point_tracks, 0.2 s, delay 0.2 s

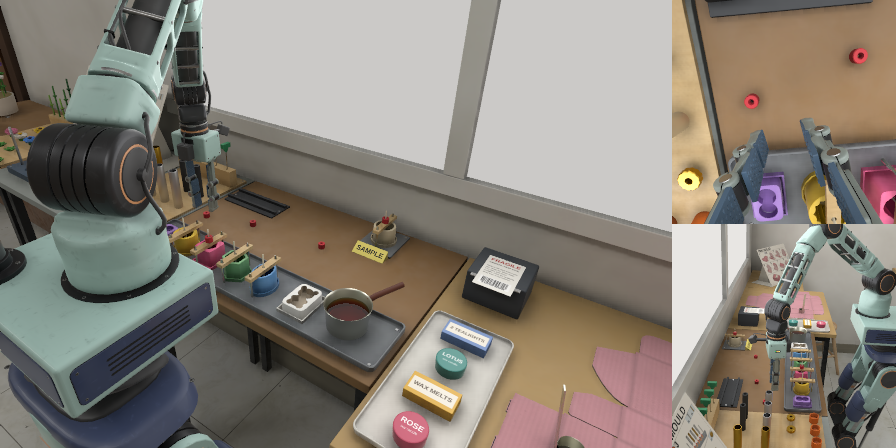R -335 -60 1162, -2 86 51, 91 22 -34, 38. Base. Camera 634, 3 -86 -52
0: (197.4, 155.3, 1.101)
1: (194.4, 197.1, 1.172)
2: (213.0, 201.8, 1.152)
base: (0.000, 0.000, 0.000)

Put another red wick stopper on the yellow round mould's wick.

0: (197.7, 155.1, 1.143)
1: (194.9, 195.2, 1.215)
2: (212.8, 199.8, 1.195)
